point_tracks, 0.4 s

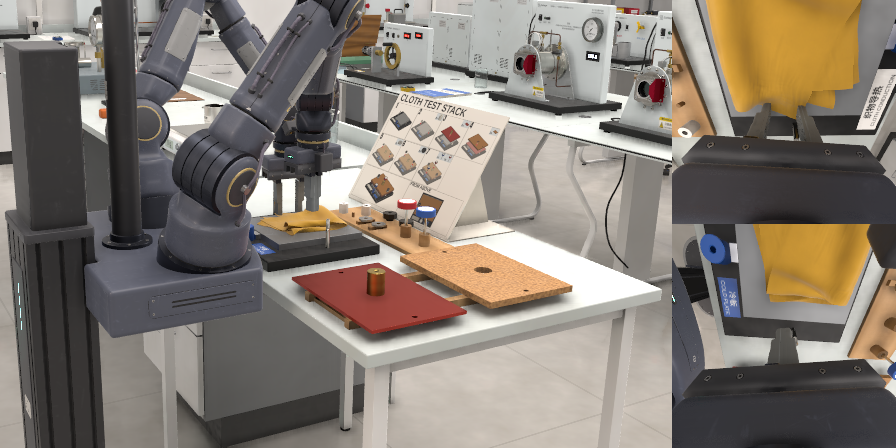R -47 -39 1834, -2 96 29, 77 -17 61, 0. L -105 -35 2020, -2 96 29, -92 10 -39, 36. Base. Camera 593, 2 -96 -28
0: (312.1, 145.4, 1.799)
1: (307.6, 204.6, 1.828)
2: (315.4, 203.0, 1.840)
10: (287.9, 154.5, 1.986)
11: (276.0, 208.5, 2.009)
12: (299.5, 206.1, 2.031)
base: (0.000, 0.000, 0.000)

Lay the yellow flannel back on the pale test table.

0: (312.0, 145.3, 1.799)
1: (307.5, 204.4, 1.828)
2: (315.3, 202.9, 1.840)
10: (288.3, 154.6, 1.989)
11: (276.1, 208.7, 2.011)
12: (299.2, 206.1, 2.035)
